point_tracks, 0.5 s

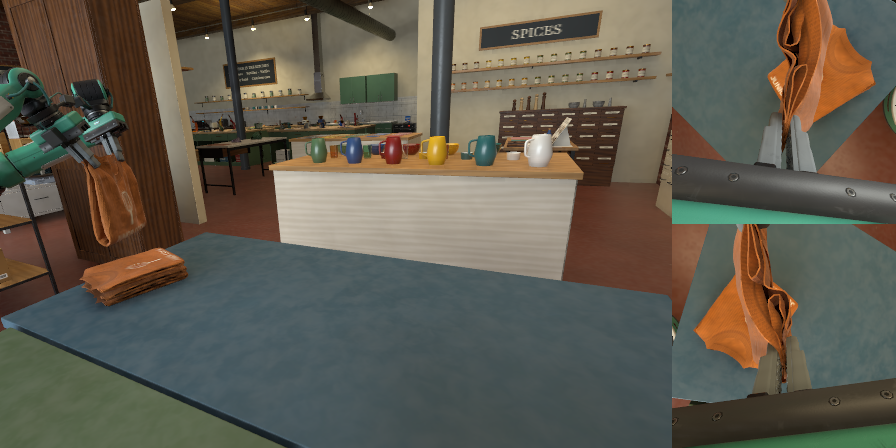R -624 -152 910, 40 72 57, 91 -41 -12, 6. L -633 -190 1029, 40 92 -3, -91 40 11, 6. Base. Camera 459, -5 -95 -30
0: (51.2, 122.0, 0.841)
1: (86.9, 165.6, 0.911)
2: (95.4, 161.2, 0.908)
10: (100.5, 119.8, 1.032)
11: (112.5, 159.3, 1.030)
12: (120.1, 155.6, 1.028)
base: (0.000, 0.000, 0.000)

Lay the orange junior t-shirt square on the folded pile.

0: (51.6, 122.0, 0.842)
1: (87.5, 165.4, 0.912)
2: (95.3, 161.4, 0.909)
10: (100.4, 119.8, 1.033)
11: (112.8, 159.1, 1.030)
12: (119.7, 155.6, 1.028)
base: (-0.006, -0.046, 0.032)
